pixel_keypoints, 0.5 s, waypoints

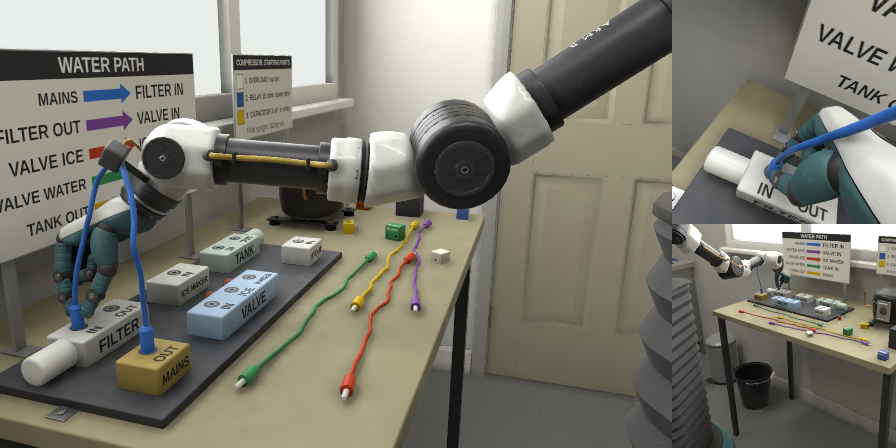R -302 97 719, -12 99 -6, -95 -10 31, 0, tips 15 37 124, 16 58 125, 6 45 63, -10 43 56, -22 42 51. Base. Camera 353, 0 -97 -26

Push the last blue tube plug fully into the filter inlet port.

R261475501254626501241622501t506529486i506469484m500500500r500500500l501499501 B500500499
